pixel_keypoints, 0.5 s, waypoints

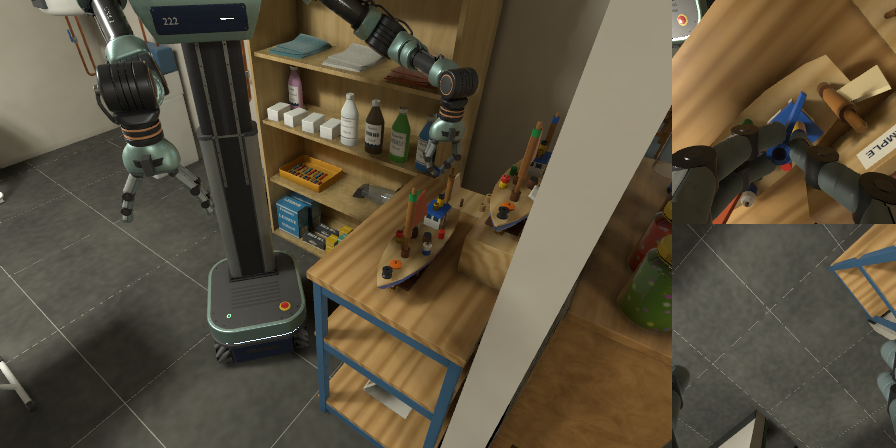R -318 -26 739, 0 79 62, 97 -14 18, 126, tips 0 -75 146, 12 74 147, -12 74 147. L 285 -155 1079, -4 78 62, 100 -2 8, 4, tips 0 12 146, 12 -6 146, -12 -12 146. Base. Camera 785, 0 -79 -62

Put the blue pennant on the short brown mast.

R315394500i500500500m500500500 L629342491621405491616403495t500490496i500506498m500511496 B500500500
